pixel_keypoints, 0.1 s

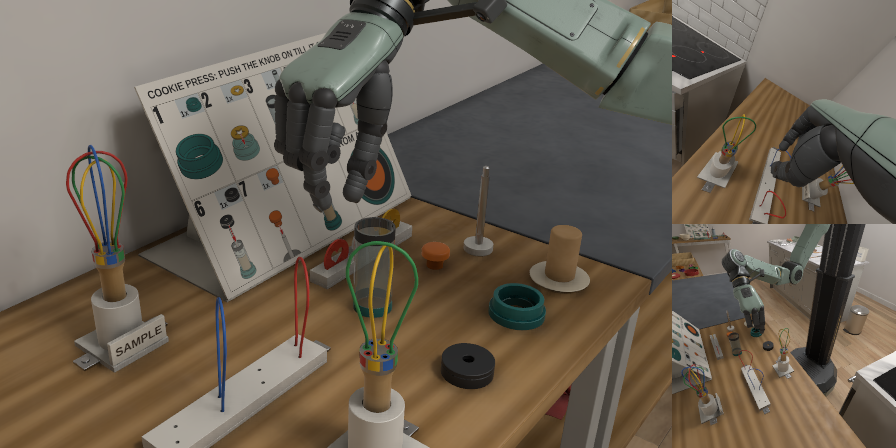R 1 -34 735, -4 95 32, -71 19 -68, 10, tips 20 35 149, 21 77 150, 8 52 89, -13 49 80. Camera 567, 0 -89 -46

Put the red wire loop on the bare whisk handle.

R493273535497453528476457537t500501500i500499500m500501500r500499500
